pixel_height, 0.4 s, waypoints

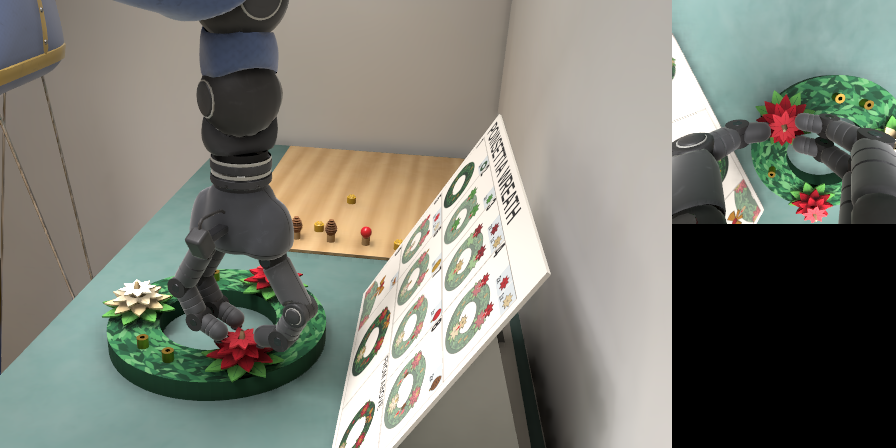R -85 421 661, 0 100 0, -88 0 47, 27, tips 0 -27 158, 15 22 160, -15 22 160. Base. Camera 476, 1 40 92, 100 -3 0

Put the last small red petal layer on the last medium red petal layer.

R243336055500500500517t500493501i500510500m500510500 B500500500
